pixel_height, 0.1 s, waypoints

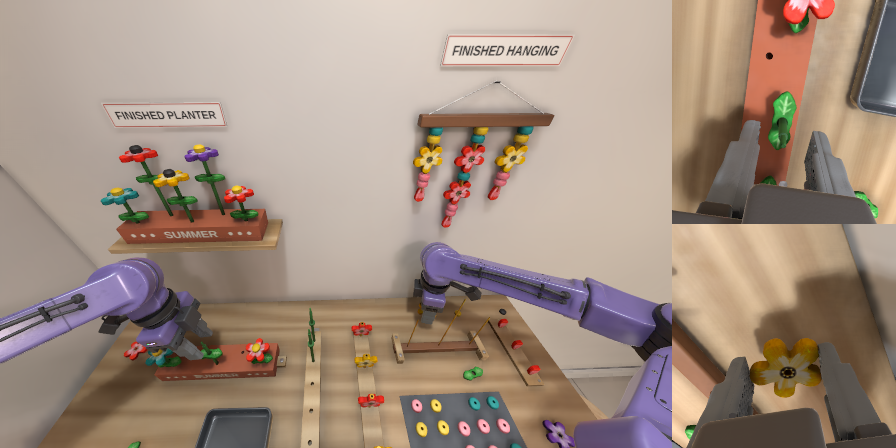R 261 587 363, 10 99 3, 27 -5 96, 51. L -297 500 231, 18 98 1, 2 1 -100, 36. Base. Camera 646, 0 60 80, 100 0 0

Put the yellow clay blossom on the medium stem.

R421304096506484500490 L190339169499500499500 B500500500
